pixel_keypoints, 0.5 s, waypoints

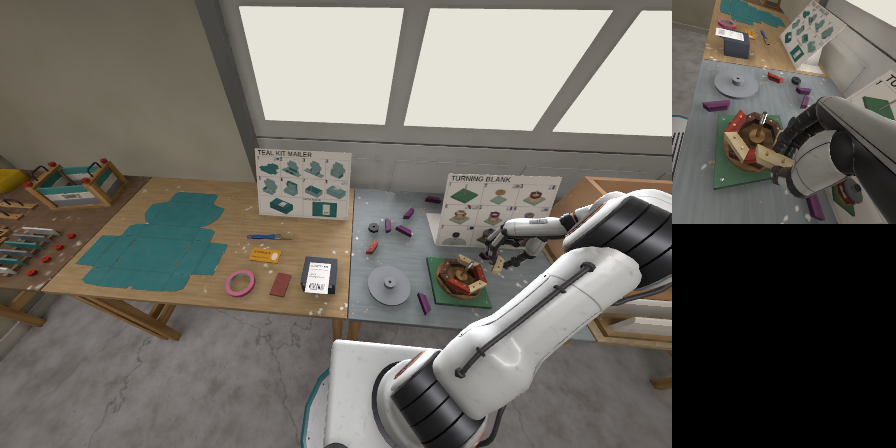R 552 124 764, -12 79 60, -79 -44 42, 17, tips 21 49 176, 34 87 178, 9 87 178, -14 58 82, -31 58 74. Base. Camera 799, 0 -65 -76

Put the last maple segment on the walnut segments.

R659487438645536446638534432t501514496i499493498m500492497r499503497l500501499 B500500500
